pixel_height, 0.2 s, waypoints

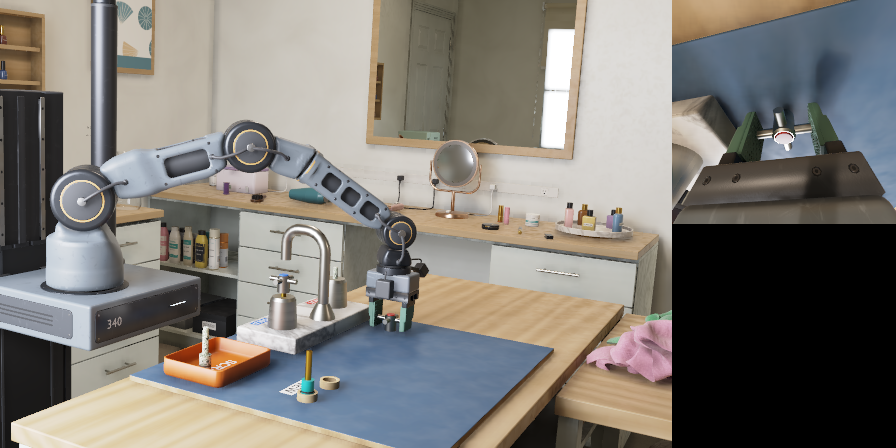R 133 442 1596, 1 100 0, 87 -1 -49, 55. Base. Camera 470, 1 15 99, 100 -5 0

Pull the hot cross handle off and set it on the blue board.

R389321027500500500517 B500500500
